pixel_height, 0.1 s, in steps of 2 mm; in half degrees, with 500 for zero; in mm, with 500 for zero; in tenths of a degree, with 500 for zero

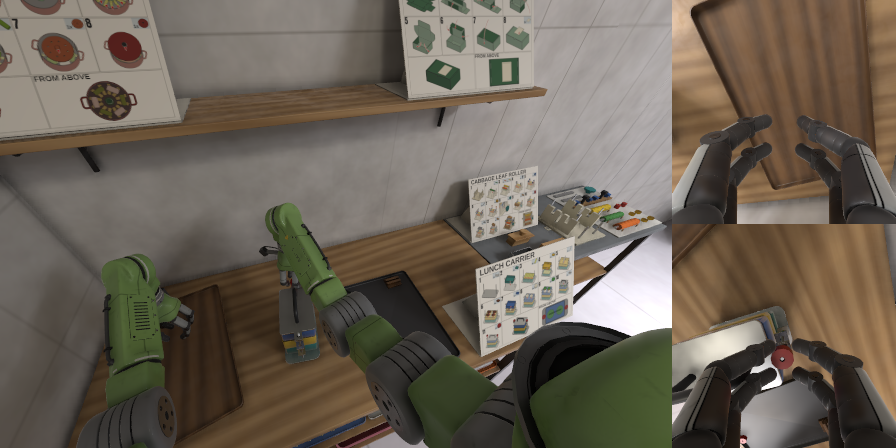R -136 666 507, 0 100 0, 8 0 100, 17, tips 18 -16 146, 18 17 147, -18 17 146, -18 -17 145. L -454 692 347, 0 100 -1, -99 0 -17, 27, tips 18 21 147, 18 -21 147, -18 -22 147, -18 22 147. Base. Camera 1691, 0 65 76, 100 0 0

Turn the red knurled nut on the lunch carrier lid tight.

R293277517500479500499t500500500i500500500m500500500r500494502 L175330499500500500501t500501500i500500500m500500500r500500500 B500500500
